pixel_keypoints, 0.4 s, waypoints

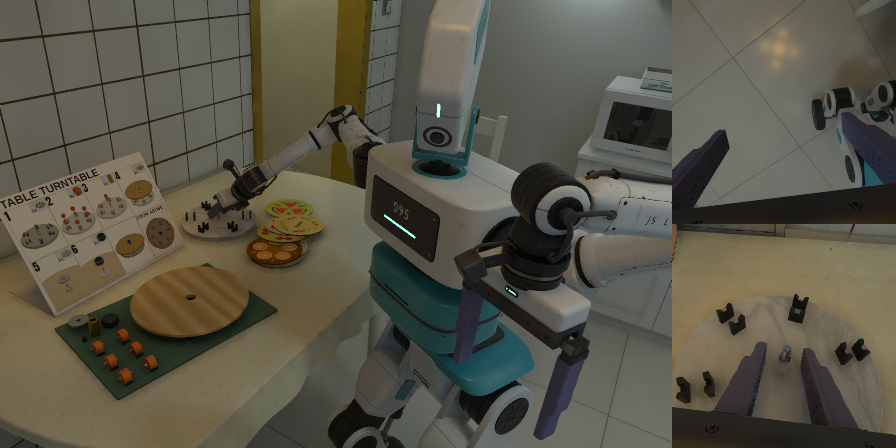R -379 -38 1705, -57 35 74, 67 -32 67, 40. L 205 203 661, -5 88 47, -50 -43 76, 128. Base. Camera 820, 5 -88 -47

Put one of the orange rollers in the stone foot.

R398439483373468481390459486 L683625500 B500500500
